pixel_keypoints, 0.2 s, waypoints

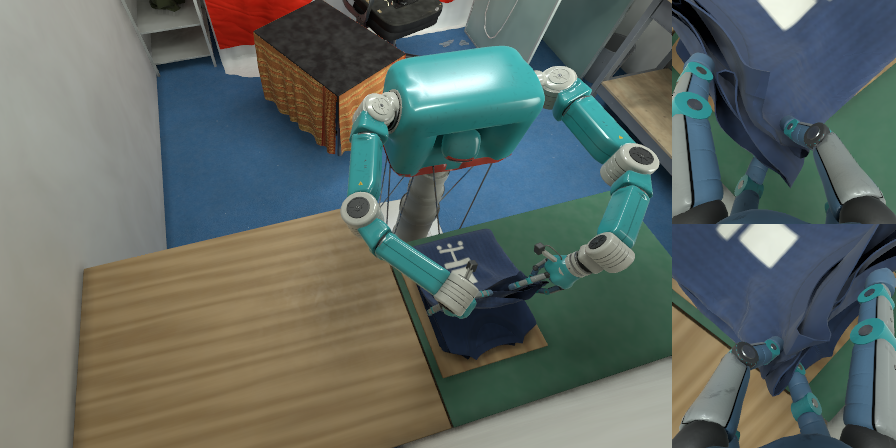R 315 206 980, 31 28 91, 27 89 -37, 0, tips 0 -9 125, 83 0 119, 0 5 127, -75 0 122. L 523 156 1010, -38 44 82, -26 -90 36, 1, tips 0 4 125, 75 0 122, 0 -10 125, -83 0 119. Base. Camera 1132, 0 -50 -86

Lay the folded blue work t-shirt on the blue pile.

R618618511618620508620627511t500535468i502500498m500448444r500500500 L731571511692589508693596511t500465468i501500500m500544453r498500499
